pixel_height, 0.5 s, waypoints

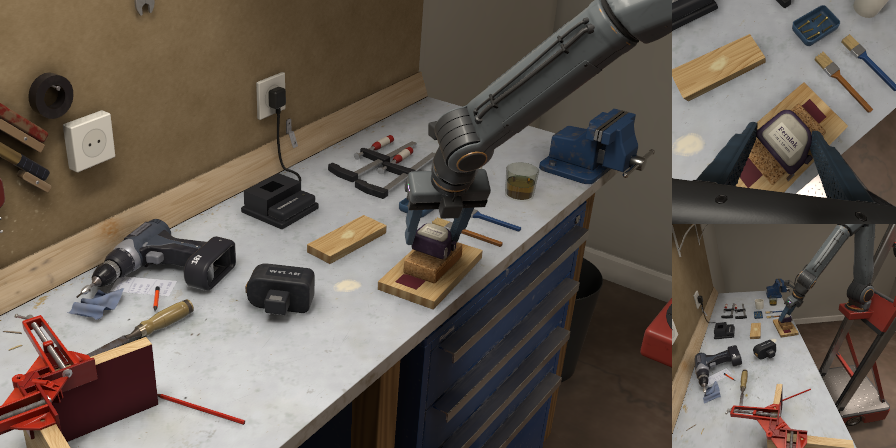R 184 781 1336, -7 88 47, 99 1 13, 70. Camera 863, 1 50 87, 100 -2 0

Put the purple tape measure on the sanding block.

R431236077500500500528
